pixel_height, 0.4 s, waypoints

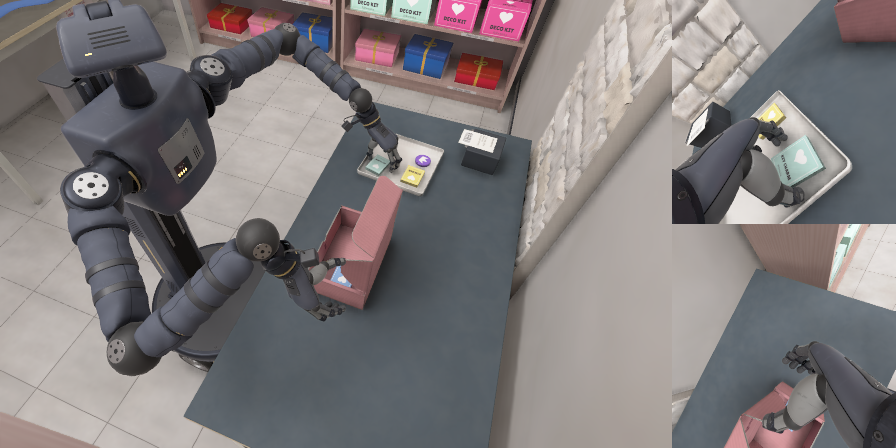R 13 736 399, 68 56 47, -4 67 -74, 81, tips 15 -1 124, 21 95 125, 4 95 125, -13 94 122, -28 95 107. L 163 968 994, 2 100 -1, -81 2 59, 73, tips 15 -2 124, 24 -91 125, 6 -90 126, -10 -40 66, -22 -39 59. Base. Camera 987, 1 80 60, 100 -1 0

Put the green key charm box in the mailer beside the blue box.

R338284251500499500499t500500500i500499500m500500500r499499500l500500500 L381162016499500500493t500495500i500506500m500505499r500500500l500500500 B500500500
